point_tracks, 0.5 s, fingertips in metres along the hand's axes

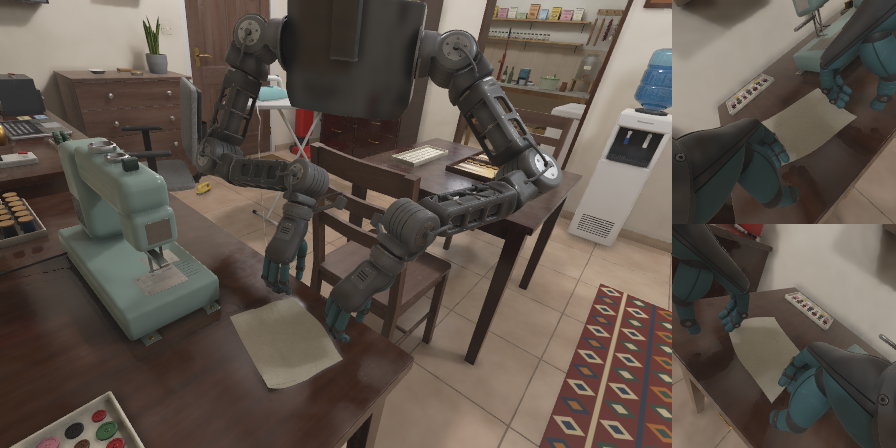R -94 124 755, 2 86 51, -47 46 -76, 35, tips 15 22 124, 21 72 125, 4 72 125, -12 72 122. L 24 184 663, -4 83 55, 83 -28 48, 35, tips 15 -22 125, 21 -71 125, 4 -72 125, -12 -72 122. Camera 512, 8 -88 -47
0: (286.6, 233.7, 0.693)
1: (298.3, 273.6, 0.775)
2: (284.0, 288.5, 0.734)
3 thumb: (0.015, 0.022, 0.124)
4 index: (0.021, 0.072, 0.125)
5 middle: (0.004, 0.072, 0.125)
6 ring: (-0.012, 0.072, 0.122)
10: (351.8, 272.7, 0.597)
11: (359.3, 315.0, 0.676)
12: (335.4, 326.9, 0.650)
13 thumb: (0.015, -0.022, 0.125)
14 index: (0.021, -0.071, 0.125)
15 middle: (0.004, -0.072, 0.125)
16 ring: (-0.012, -0.072, 0.122)

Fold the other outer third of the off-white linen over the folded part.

0: (289.7, 235.9, 0.689)
1: (302.2, 277.2, 0.767)
2: (286.3, 290.3, 0.731)
3 thumb: (0.015, 0.022, 0.125)
4 index: (0.020, 0.072, 0.125)
5 middle: (0.004, 0.071, 0.125)
6 ring: (-0.012, 0.071, 0.122)
10: (346.1, 280.0, 0.581)
11: (355.6, 323.9, 0.657)
12: (330.9, 333.5, 0.637)
13 thumb: (0.015, -0.023, 0.124)
14 index: (0.021, -0.072, 0.125)
15 middle: (0.004, -0.073, 0.125)
16 ring: (-0.012, -0.070, 0.122)
